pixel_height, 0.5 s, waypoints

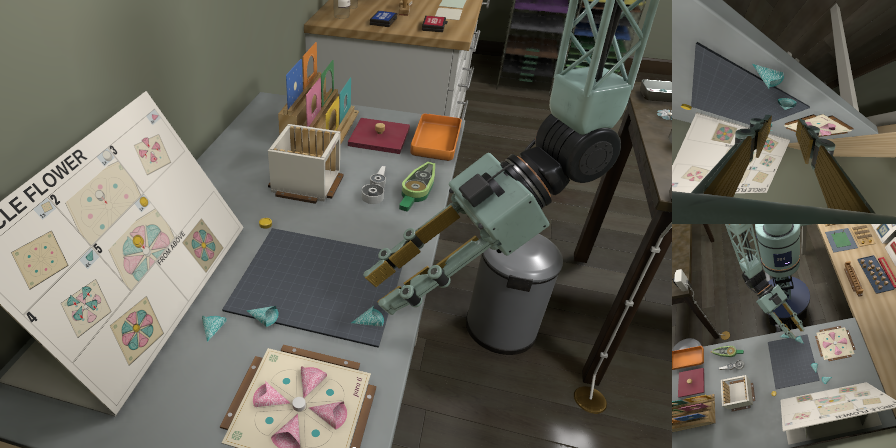R 85 593 600, -77 59 -24, 30 0 -95, 50. Camera 666, 0 62 78, 100 -1 0

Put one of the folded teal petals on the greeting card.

R383302035499502500500
